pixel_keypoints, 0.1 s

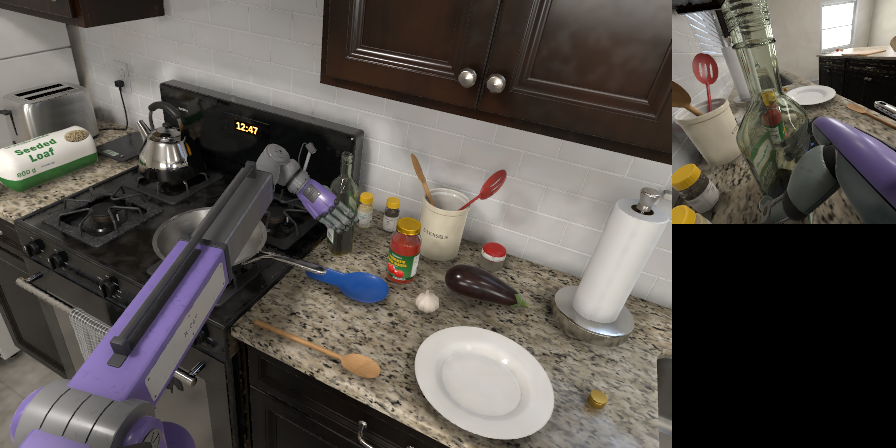R 26 -29 1239, 61 42 68, 46 50 -73, 66, tips 15 7 122, 21 89 123, 4 85 123, -12 88 120, -28 90 104. Camera 1683, 6 -84 -55

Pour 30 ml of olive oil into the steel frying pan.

R480450500502471498516493502t500498500i500499500m500495500r500496500l500496501
